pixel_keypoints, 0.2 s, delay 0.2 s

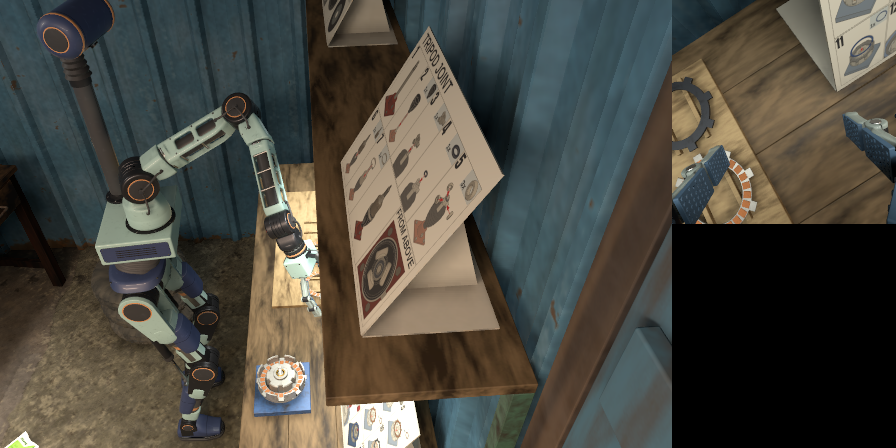R -33 213 1625, 42 76 51, -26 63 -73, 124. Base. Camera 2135, -2 -76 -65

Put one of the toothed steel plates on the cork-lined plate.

R484537543503552545499602546 B500500500
